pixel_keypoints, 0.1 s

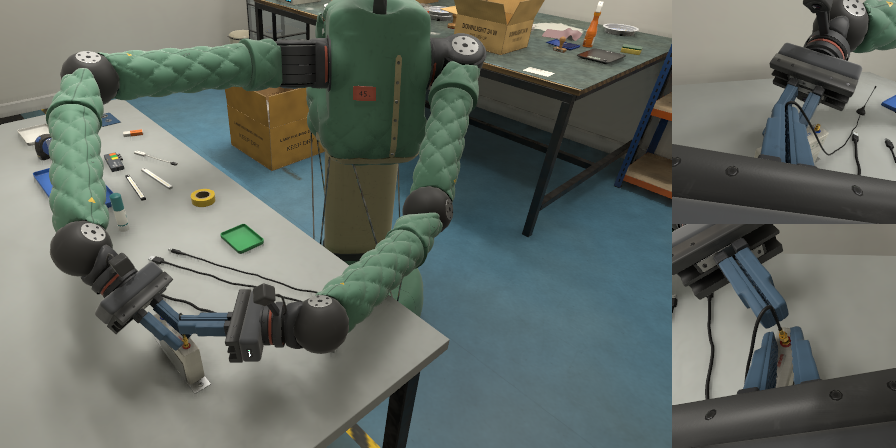R -252 181 772, 73 68 6, -42 51 -75, 15. L -231 157 749, -100 1 3, 2 -57 82, 2. Camera 689, 2 -82 -57

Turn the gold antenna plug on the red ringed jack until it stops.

R276613466348654503338684492 L428648501354639503350658498
